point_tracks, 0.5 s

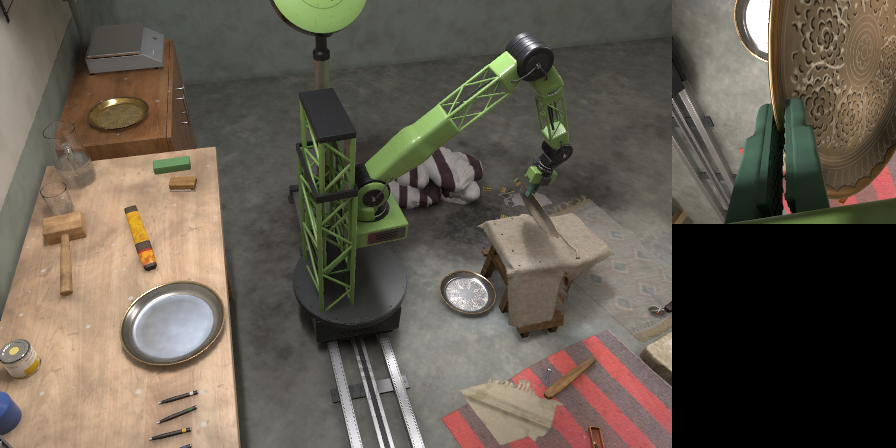R 796 -111 2210, -24 75 62, 93 0 36, 5. Base. Camera 2013, 0 -72 -69
0: (540.9, 172.9, 2.136)
1: (524.6, 196.1, 2.205)
2: (529.4, 196.2, 2.215)
base: (0.000, 0.000, 0.000)

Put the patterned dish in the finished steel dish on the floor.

0: (540.9, 172.5, 2.134)
1: (525.3, 195.9, 2.205)
2: (529.2, 195.9, 2.212)
base: (-0.008, -0.118, 0.155)
